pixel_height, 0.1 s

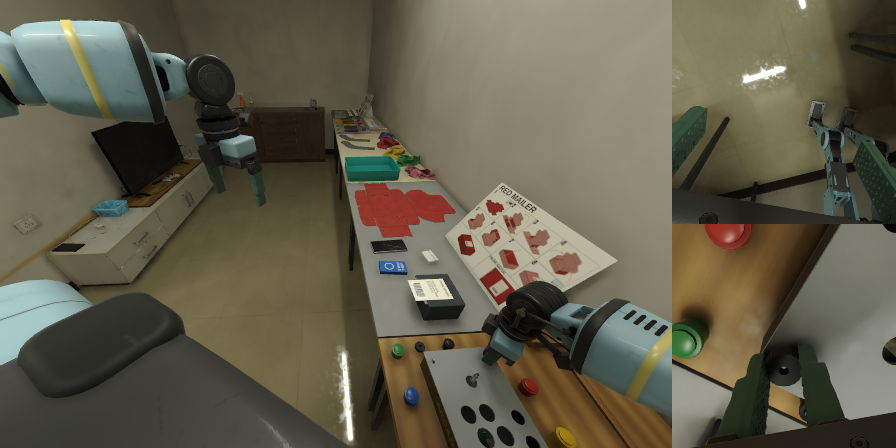R 376 579 253, 0 100 0, -67 0 -74, 23. L -211 235 434, 0 100 0, 89 0 -45, 110. Base. Camera 648, 0 59 81, 100 0 0

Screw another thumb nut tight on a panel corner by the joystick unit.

R489353067499511500496 L238192413 B500500500
